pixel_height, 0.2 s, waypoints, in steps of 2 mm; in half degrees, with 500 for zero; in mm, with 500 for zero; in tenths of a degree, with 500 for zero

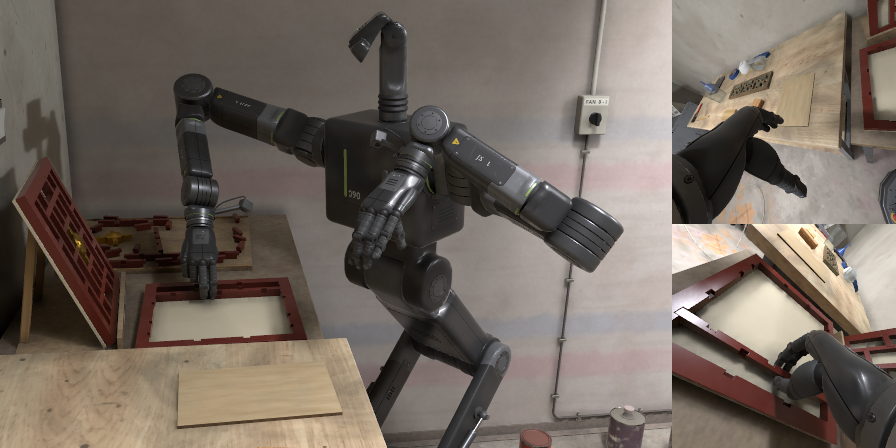R -265 624 1482, -1 100 -2, 15 -2 -99, 11, tips 15 33 125, 24 59 126, 6 59 125, -10 43 56, -22 41 51. L 82 416 1181, 0 100 0, 70 0 72, 96, tips 15 12 123, 21 -106 124, 4 -106 125, -13 -107 122, -28 -104 102. Base. Camera 1497, 1 30 95, 100 -2 0

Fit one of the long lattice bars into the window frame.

R207287440500500500505t500497500i500503500m500504500r500500500l500500500 L378249540 B500500500
